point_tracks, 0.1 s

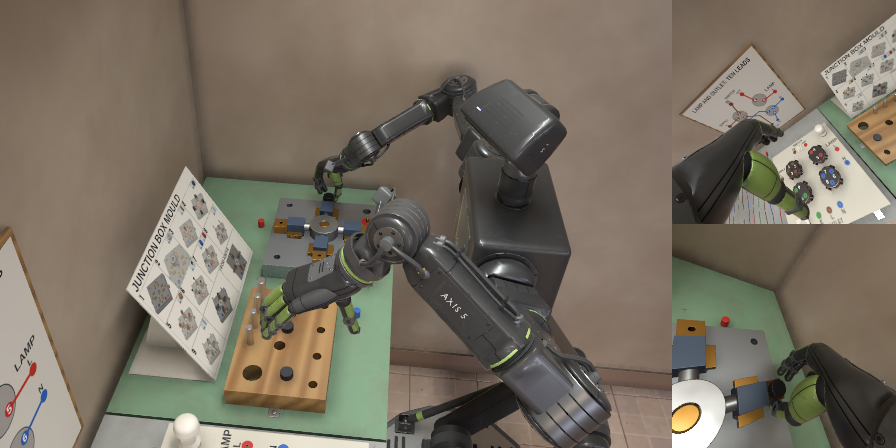R -20 -85 1806, -4 77 63, -69 -48 54, 35, tips 15 22 125, 23 72 125, 6 71 125, -10 40 66, -21 39 59. L -33 141 935, -3 77 63, 99 8 -6, 96, tips 15 12 123, 21 -106 124, 4 -106 125, -13 -107 122, -28 -104 102. Base. Camera 1173, 3 -77 -63
0: (329.2, 155.2, 1.730)
1: (334.7, 196.4, 1.791)
2: (321.0, 187.3, 1.821)
3: (0.015, 0.022, 0.125)
4: (0.023, 0.072, 0.125)
5: (0.006, 0.071, 0.125)
6: (-0.010, 0.040, 0.066)
7: (-0.021, 0.039, 0.059)
10: (312.1, 259.8, 0.858)
11: (352.3, 325.9, 0.931)
12: (271.1, 318.4, 0.938)
13: (0.015, 0.012, 0.123)
14: (0.021, -0.106, 0.124)
15: (0.004, -0.106, 0.125)
16: (-0.013, -0.107, 0.122)
17: (-0.028, -0.104, 0.102)
base: (0.000, 0.000, 0.000)

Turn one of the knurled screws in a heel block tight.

0: (329.3, 155.3, 1.731)
1: (333.5, 195.6, 1.795)
2: (322.4, 188.1, 1.820)
3: (0.015, 0.027, 0.125)
4: (0.023, 0.067, 0.125)
5: (0.006, 0.066, 0.125)
10: (312.2, 259.7, 0.858)
11: (352.4, 325.8, 0.931)
12: (271.2, 318.3, 0.938)
